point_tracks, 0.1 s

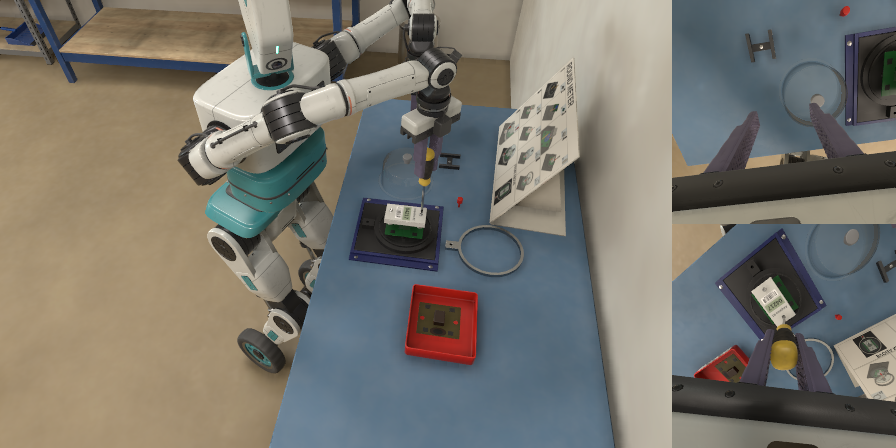R 207 -129 1198, 5 66 75, 81 -46 36, 29. L 218 -290 1419, 5 67 74, -20 74 -64, 73. Base. Camera 1057, -5 -66 -75
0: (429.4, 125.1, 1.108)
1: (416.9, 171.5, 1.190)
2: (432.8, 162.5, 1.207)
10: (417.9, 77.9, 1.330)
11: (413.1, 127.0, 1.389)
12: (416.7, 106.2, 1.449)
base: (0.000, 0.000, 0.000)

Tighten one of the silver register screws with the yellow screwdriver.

0: (429.2, 124.9, 1.109)
1: (423.2, 169.6, 1.192)
2: (426.2, 164.2, 1.204)
